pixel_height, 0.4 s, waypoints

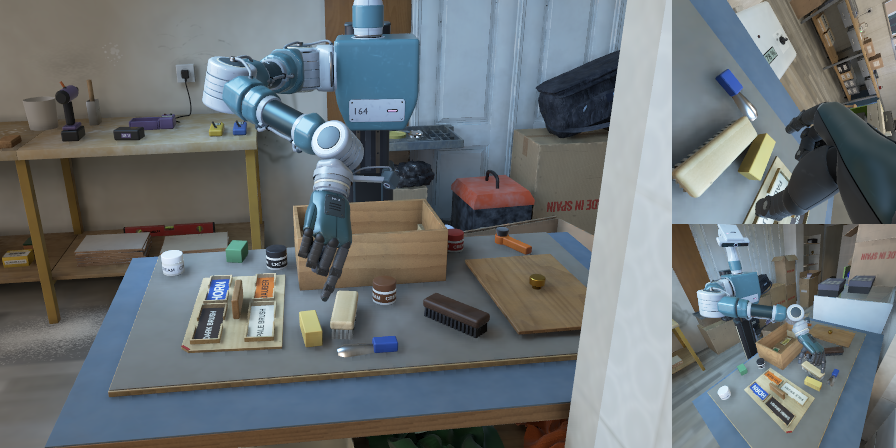R -33 455 923, -33 94 -5, 18 1 -98, 59, tips 15 -4 124, 15 98 125, 6 43 74, -10 40 66, -22 39 60. Base. Camera 557, -1 36 93, 100 2 0

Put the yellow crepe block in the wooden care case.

R309301075499499501499t500500500i500500500m500500500r500500500l501500501 B500500500
